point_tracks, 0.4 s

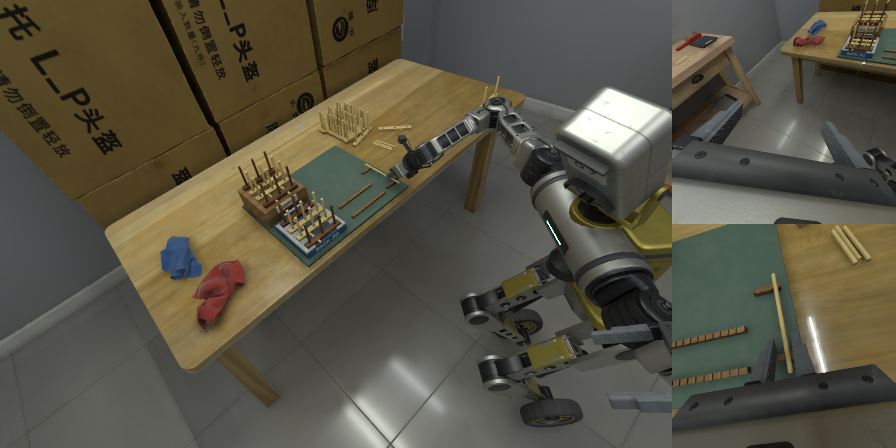R 213 -190 1293, -35 17 92, 73 -57 38, 22. L 403 209 506, -78 29 55, 41 -43 80, 110. Base. Camera 912, -13 -66 -74
0: (409.1, 161.9, 1.183)
1: (387.9, 175.3, 1.286)
2: (395.4, 169.6, 1.301)
10: (723.5, 359.4, 0.439)
11: (599.6, 334.5, 0.558)
12: (620.0, 402.8, 0.454)
base: (0.000, 0.000, 0.000)

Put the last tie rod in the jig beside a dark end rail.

0: (407.3, 165.5, 1.201)
1: (386.6, 178.4, 1.304)
2: (394.0, 172.7, 1.319)
